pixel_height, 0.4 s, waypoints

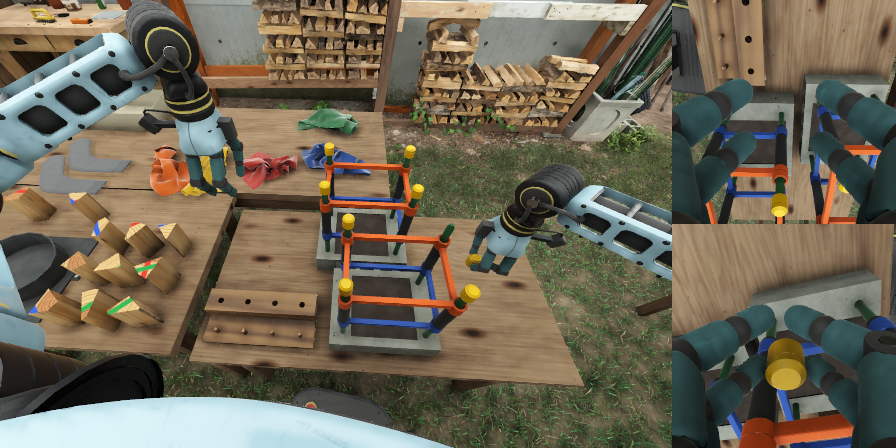R 328 506 282, 1 100 1, -26 1 -97, 5, tips 19 -13 129, 19 8 128, -19 20 131, -19 -18 131. L -206 333 357, 0 100 0, 5 0 100, 36, tips 19 26 131, 19 -26 131, -19 -26 131, -19 26 131. Base. Camera 799, 0 80 60, 100 0 0

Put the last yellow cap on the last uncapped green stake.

R482225392499484500495t500504498i500494497m500484494r500516494 L225179466500500500501t500500500i500500500m500499500r500501500 B500500500
